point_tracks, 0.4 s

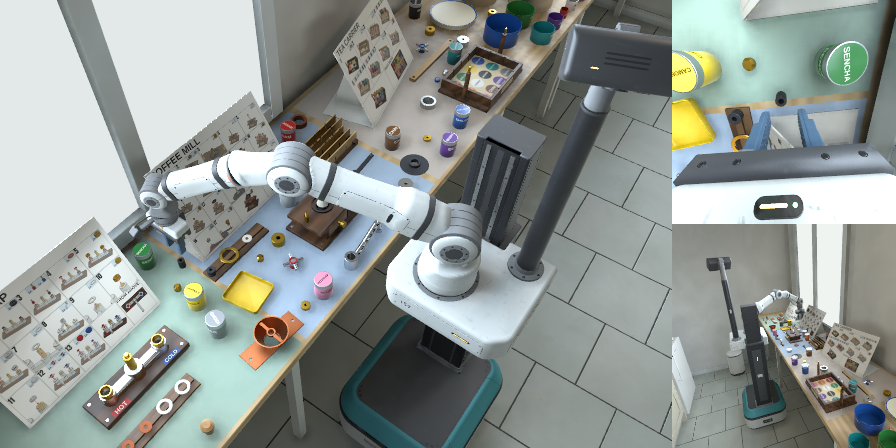R -434 58 1637, 0 62 79, -80 -47 37, 36. Base. Camera 1410, 0 -62 -78
0: (165.3, 216.8, 1.543)
1: (182.2, 249.5, 1.627)
2: (167.7, 239.5, 1.647)
base: (0.000, 0.000, 0.000)

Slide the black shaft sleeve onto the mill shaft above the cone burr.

0: (169.0, 227.4, 1.570)
1: (185.4, 259.1, 1.654)
2: (171.2, 249.1, 1.675)
